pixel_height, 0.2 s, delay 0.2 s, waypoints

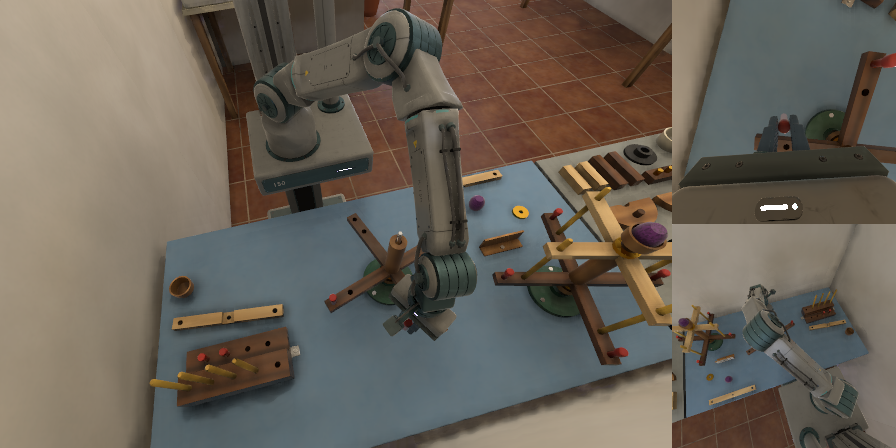R 119 648 159, -11 99 -8, -68 -2 73, 16. Base. Camera 799, -4 84 54, 100 5 0

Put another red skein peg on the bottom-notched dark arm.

R441320150500524499484 B500500500
